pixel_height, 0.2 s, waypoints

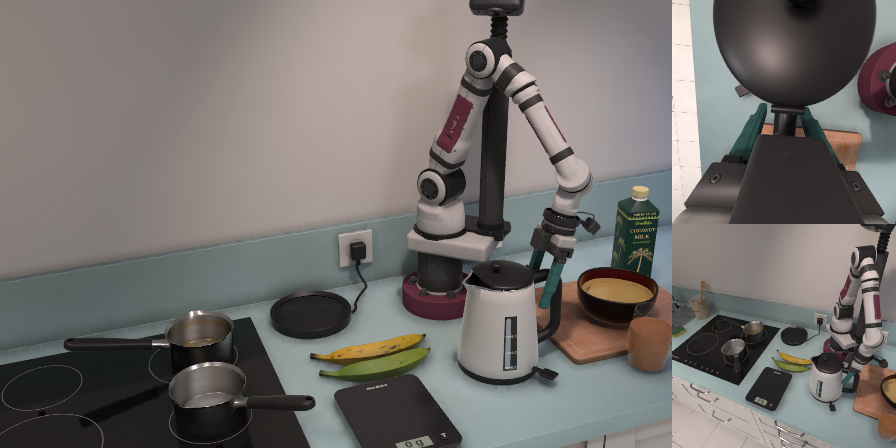R 363 758 1360, -25 97 -8, -31 0 95, 49. Camera 896, -1 40 92, 100 4 0

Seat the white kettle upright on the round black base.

R533301123500500499500
